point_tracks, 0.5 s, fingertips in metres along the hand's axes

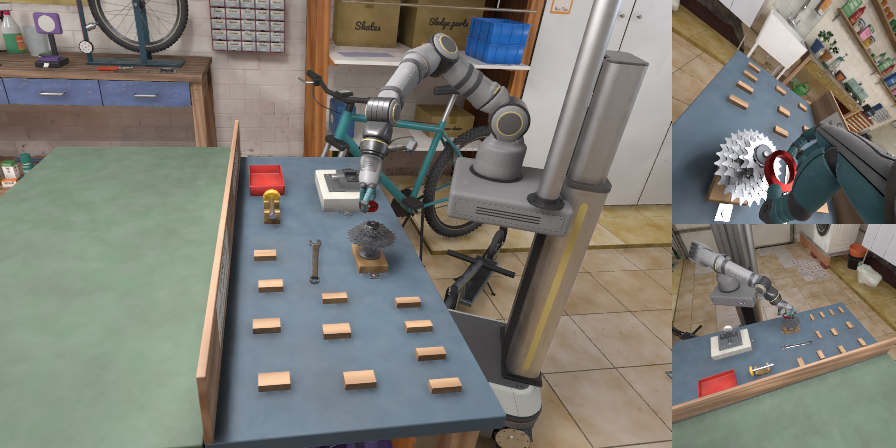R 71 -34 1008, -5 87 49, -32 45 -83, 23, tips 13 15 91, 13 64 91, 5 38 53. Base. Camera 1377, 6 -87 -48
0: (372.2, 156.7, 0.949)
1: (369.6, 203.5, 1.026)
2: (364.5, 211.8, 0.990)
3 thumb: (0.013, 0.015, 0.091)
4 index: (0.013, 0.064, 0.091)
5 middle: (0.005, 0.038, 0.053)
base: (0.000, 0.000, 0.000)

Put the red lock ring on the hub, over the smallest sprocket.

0: (378.2, 168.4, 0.935)
1: (373.8, 216.7, 1.005)
2: (371.0, 222.5, 0.981)
3 thumb: (0.013, 0.024, 0.089)
4 index: (0.015, 0.055, 0.089)
